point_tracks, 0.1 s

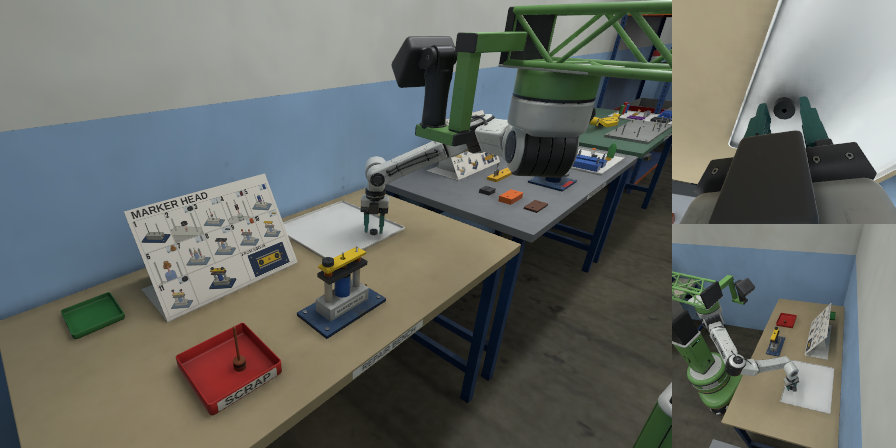R 137 17 1420, 1 89 45, -98 -7 16, 42. Base. Camera 1484, 0 -89 -45
0: (374.1, 197.0, 1.366)
1: (381.5, 228.3, 1.415)
2: (364.3, 227.0, 1.425)
base: (0.000, 0.000, 0.000)

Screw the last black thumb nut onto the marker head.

0: (374.0, 199.2, 1.370)
1: (381.3, 230.4, 1.419)
2: (364.2, 229.1, 1.429)
